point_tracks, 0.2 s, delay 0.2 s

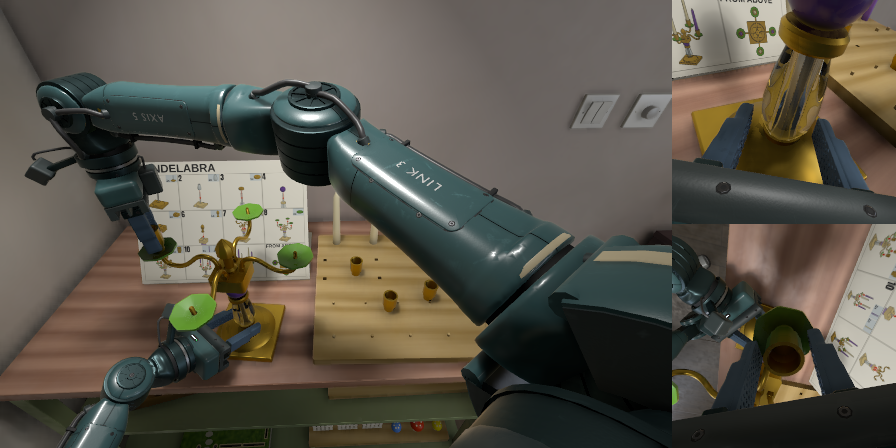R -302 20 487, 4 80 60, -48 -52 71, 43. L -187 197 604, 58 -19 79, 79 37 -48, 54. Base. Head -35 37. Camera 567, 0 -80 -61
0: (115.4, 168.9, 0.414)
1: (151.6, 246.1, 0.464)
2: (150.1, 225.3, 0.509)
10: (185.5, 351.7, 0.508)
11: (255.1, 329.9, 0.586)
12: (231.6, 310.5, 0.622)
base: (0.000, 0.000, 0.000)
head: (-0.619, 0.651)

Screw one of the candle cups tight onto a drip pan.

0: (115.4, 168.9, 0.414)
1: (168.6, 235.9, 0.483)
2: (133.4, 234.1, 0.491)
10: (185.9, 353.1, 0.511)
11: (255.2, 332.0, 0.588)
12: (231.9, 312.6, 0.624)
